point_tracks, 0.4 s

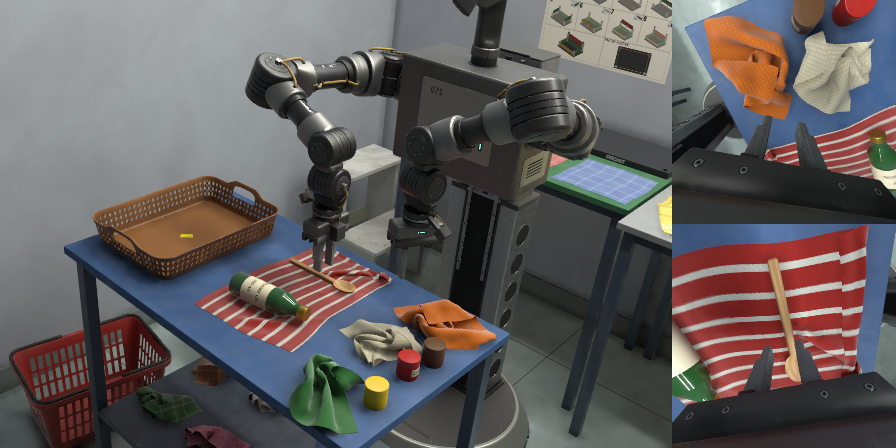R -29 89 1750, -7 88 47, 64 -32 70, 30. L 159 100 1605, -7 88 46, -96 8 -28, 34. Base. Camera 947, 7 -88 -47
0: (325.7, 215.6, 1.694)
1: (315.4, 265.5, 1.732)
2: (329.6, 257.8, 1.767)
10: (416.9, 220.0, 1.549)
11: (398.5, 271.4, 1.597)
12: (422.0, 269.0, 1.612)
base: (0.000, 0.000, 0.000)

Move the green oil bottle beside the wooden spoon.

0: (324.7, 213.5, 1.689)
1: (308.6, 266.8, 1.713)
2: (334.2, 252.9, 1.776)
10: (416.9, 219.9, 1.549)
11: (398.4, 271.3, 1.597)
12: (421.9, 268.9, 1.612)
